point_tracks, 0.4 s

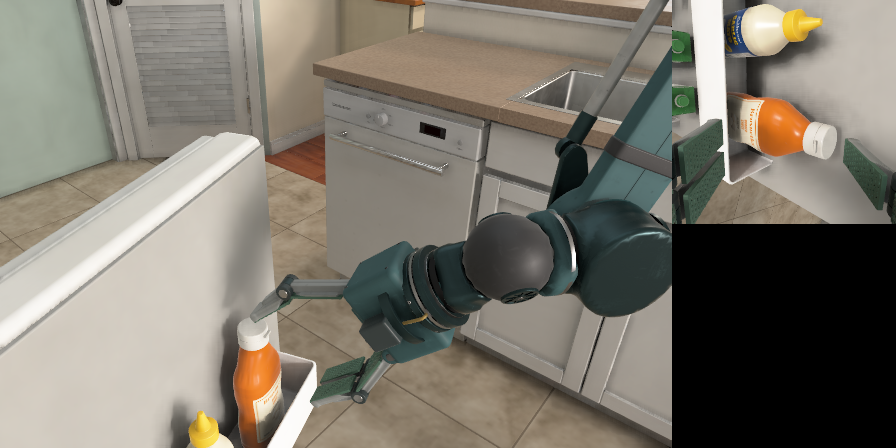R -50 158 709, -71 41 57, -61 -77 -20, 120. Camera 1416, 0 -86 -52
0: (365.7, 317.1, 0.641)
1: (329.5, 386.1, 0.723)
2: (261.1, 306.4, 0.695)

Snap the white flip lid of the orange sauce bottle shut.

0: (409.6, 288.2, 0.599)
1: (365.3, 364.8, 0.681)
2: (294.4, 278.8, 0.653)
